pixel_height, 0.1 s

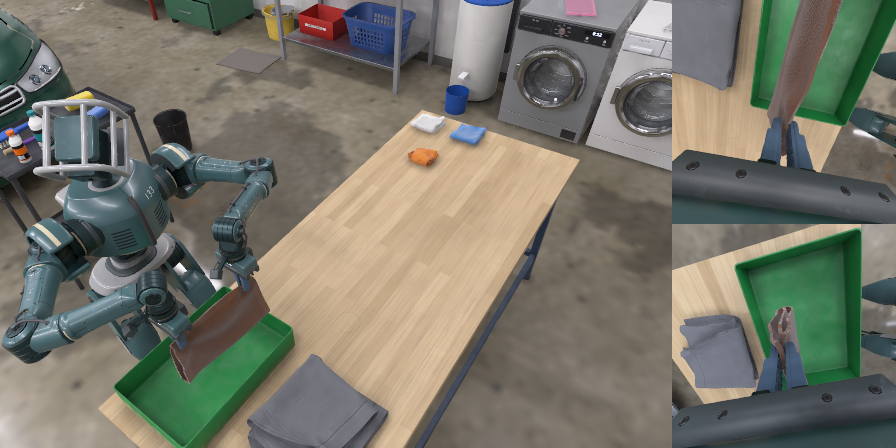R -435 1051 682, 3 100 -2, -81 4 59, 7. L -299 1052 860, 2 100 -2, -80 3 59, 8. Base. Camera 1350, -3 69 72, 100 4 0

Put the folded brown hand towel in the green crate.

R179341299500500500498 L243284298500500500497 B500492500
